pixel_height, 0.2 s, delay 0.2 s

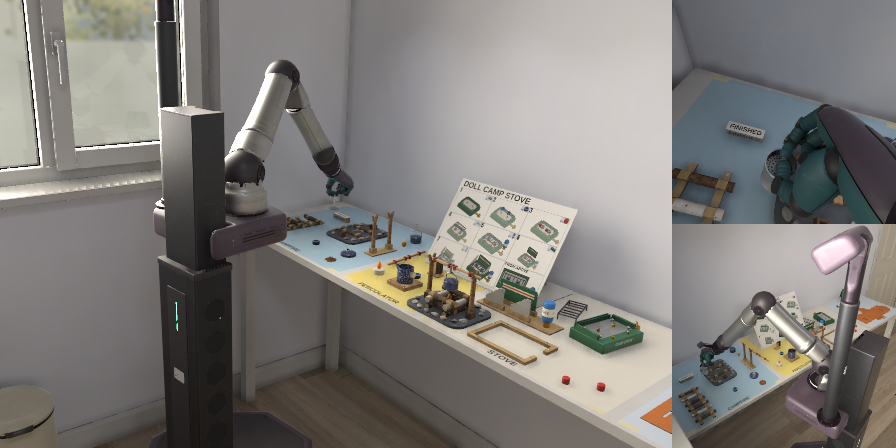R 23 617 2258, -21 92 34, 86 1 50, 0, tips 18 37 106, 19 53 108, 6 44 63, -10 42 56, -22 42 51. Base. Camera 746, 1 31 95, 100 -4 0

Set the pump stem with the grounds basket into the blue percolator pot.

R342182201500540500500t501505498i500496498m500501499r499502499l501499501 B500500500
